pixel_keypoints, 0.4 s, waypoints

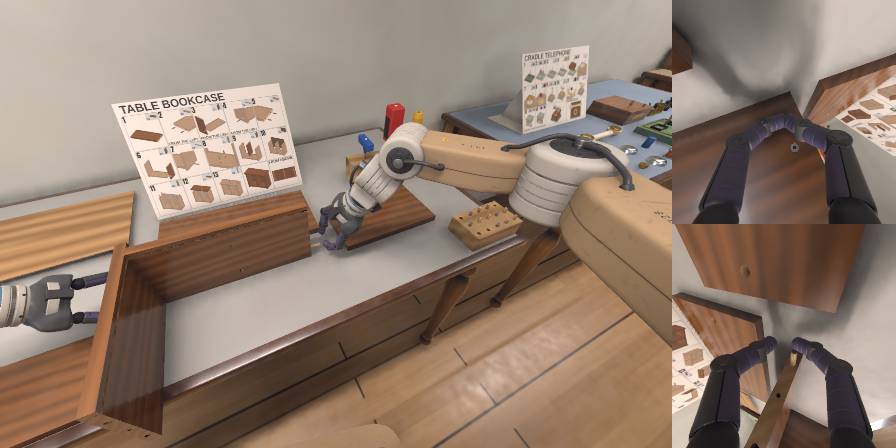R -27 30 648, -44 46 77, 34 88 -34, 17, tips 0 -16 146, 0 17 147. L -389 141 522, 55 13 82, -38 -85 38, 0, tips 0 6 141, 0 -3 143. Base. Head -12 44. Camera 508, 0 -72 -70

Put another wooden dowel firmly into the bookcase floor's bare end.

R504480485485502503491526501t500499500i500500500 L218616500t500496497i500509495 B499500500
